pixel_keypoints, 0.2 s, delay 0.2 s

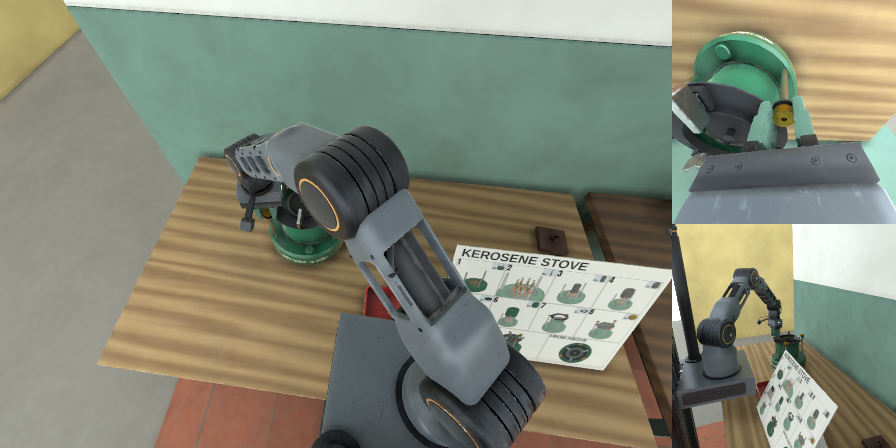R -171 -33 763, 1 53 85, -100 7 -3, 23. Base. Head 9 58. Camera 820, 0 -52 -85

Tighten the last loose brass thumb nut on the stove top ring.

R420432500433483493428475506 B500500500
